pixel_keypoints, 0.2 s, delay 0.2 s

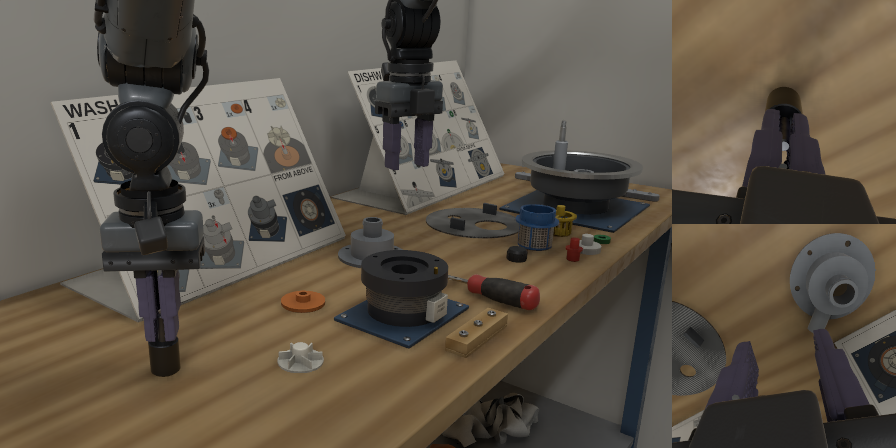R 113 -103 1043, 0 95 31, -89 14 -44, 46. L -187 109 700, 0 95 31, 100 -2 7, 9. Base. Camera 374, 0 -95 -31

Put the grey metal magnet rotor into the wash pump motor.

L325447492343609492324610493 B500500500
